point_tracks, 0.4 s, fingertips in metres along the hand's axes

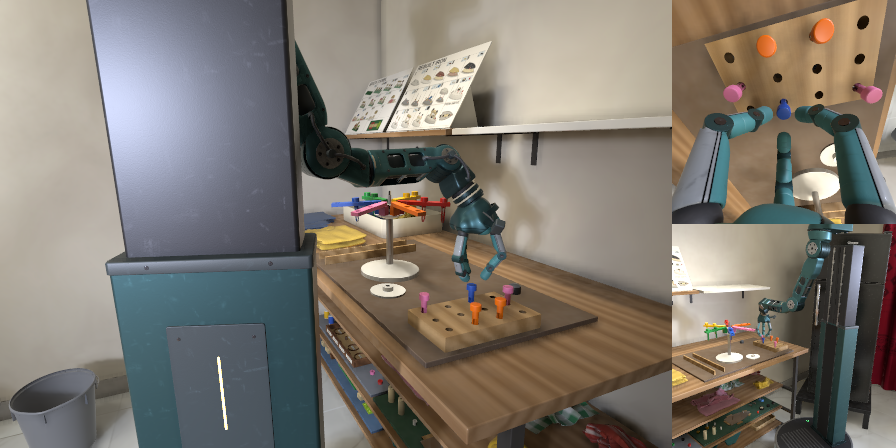R 293 103 828, 4 98 21, -93 -5 37, 32, tips 0 -24 152, 21 12 152, -21 12 153. Base. Camera 401, -3 -98 -21
0: (473.5, 216.4, 0.802)
1: (484.1, 272.3, 0.818)
2: (458.6, 270.0, 0.837)
3 thumb: (0.000, -0.024, 0.152)
4 index: (0.021, 0.012, 0.152)
5 middle: (-0.021, 0.012, 0.153)
base: (0.000, 0.000, 0.000)

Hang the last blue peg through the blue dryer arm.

0: (472.8, 227.7, 0.809)
1: (481.5, 282.7, 0.827)
2: (459.8, 280.6, 0.843)
3 thumb: (0.000, -0.020, 0.152)
4 index: (0.017, 0.010, 0.152)
5 middle: (-0.017, 0.009, 0.153)
